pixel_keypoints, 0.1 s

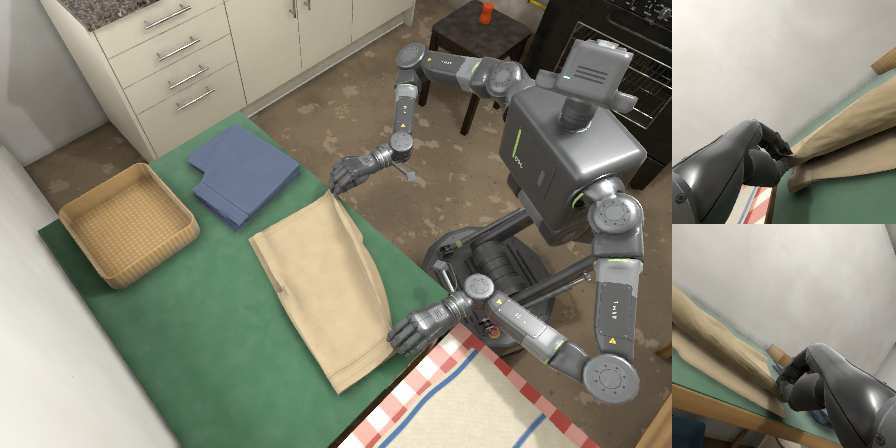R 7 -88 1295, -63 67 39, -59 -10 -80, 0, tips 13 52 119, 19 57 125, 3 57 126, -12 52 122, -28 54 109. L 140 271 1067, -63 67 38, 59 10 80, 0, tips 15 -50 121, 23 -59 126, 4 -57 125, -12 -51 122, -27 -53 109. Base. Camera 1871, 0 -53 -85

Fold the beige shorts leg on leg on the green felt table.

R530407503t503496501i501495498m501498498r500505500l500505500 L596624503t501501500i498507498m500502499r500495500l500494500 B500500500
